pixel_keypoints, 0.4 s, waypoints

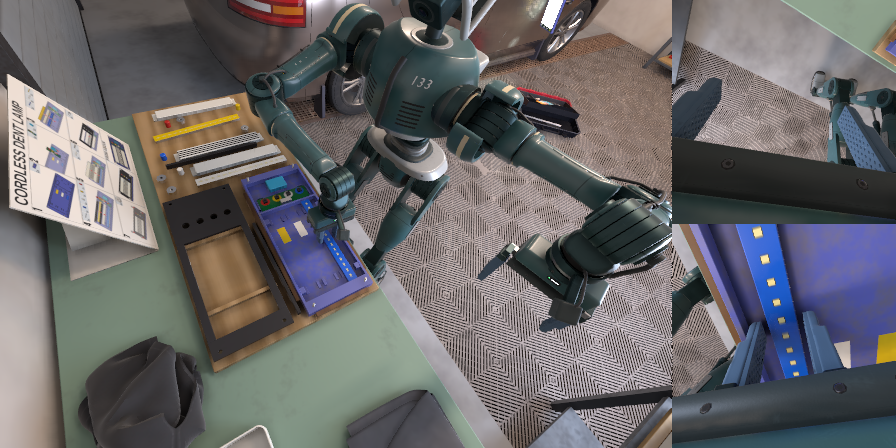R -23 31 834, -12 56 82, -86 34 -37, 36. L 305 126 525, -12 56 82, -69 -64 34, 110. Base. Camera 1564, 12 -56 -82

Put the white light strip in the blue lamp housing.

R495453450498491458480503455 L728561500
